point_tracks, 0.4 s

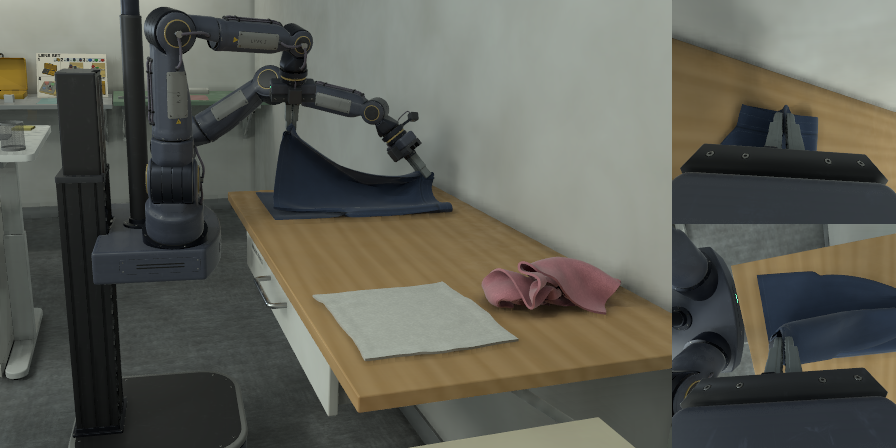R -116 -253 1784, -8 85 52, 98 -4 21, 3. L 249 -141 1933, 63 78 6, 28 -15 -95, 5. Base. Camera 1354, 3 -96 -28
0: (292.2, 80.3, 1.722)
1: (285.4, 125.0, 1.781)
2: (294.4, 124.9, 1.786)
10: (397.2, 139.0, 1.926)
11: (425.8, 171.6, 1.921)
12: (422.2, 173.6, 1.945)
base: (0.000, 0.000, 0.000)

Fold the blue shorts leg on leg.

0: (291.8, 80.7, 1.723)
1: (285.1, 125.4, 1.782)
2: (294.1, 125.3, 1.787)
10: (397.1, 139.2, 1.927)
11: (425.7, 171.8, 1.922)
12: (422.2, 173.7, 1.945)
